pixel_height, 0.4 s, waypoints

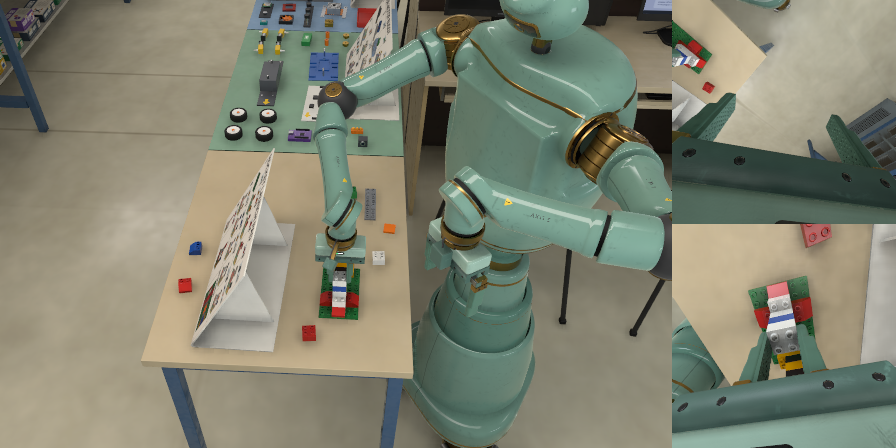R 14 1111 955, -1 100 1, -100 -1 6, 31. L 204 838 701, 0 100 0, 47 0 -88, 110. Base. Camera 1213, 0 70 71, 100 0 0

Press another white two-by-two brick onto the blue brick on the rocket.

R339276101499500499516 L449284375501500500500 B500500500
